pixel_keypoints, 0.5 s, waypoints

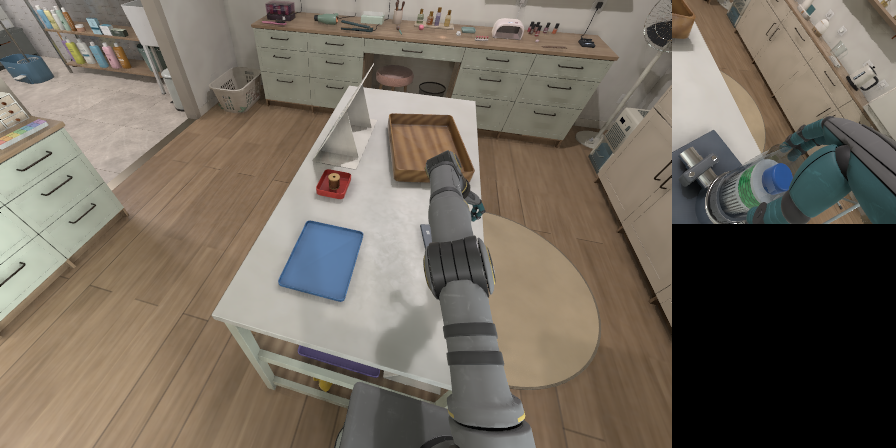R 348 -20 829, 0 67 74, 99 -8 7, 63, tips 13 2 104, 18 77 105, 3 77 105. Base. Head 16 48. Camera 1555, 0 -67 -74

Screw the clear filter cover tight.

R636441501620507468622474531t500498500i500502500m501502500 B500500500
